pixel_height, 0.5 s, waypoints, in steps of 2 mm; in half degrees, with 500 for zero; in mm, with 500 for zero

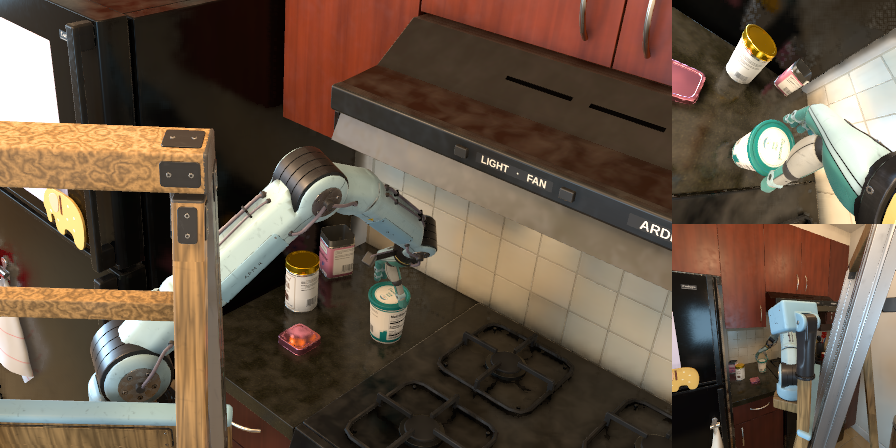R 180 1085 1585, 13 99 7, -41 -1 91, 96, tips 15 -9 124, 21 103 125, 4 104 125, -13 99 122, -28 97 106. Camera 2127, 3 50 86, 100 -5 0

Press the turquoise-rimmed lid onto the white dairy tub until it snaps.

R391285522500500503481t500512500i500501500m500484500r500489500l500493503
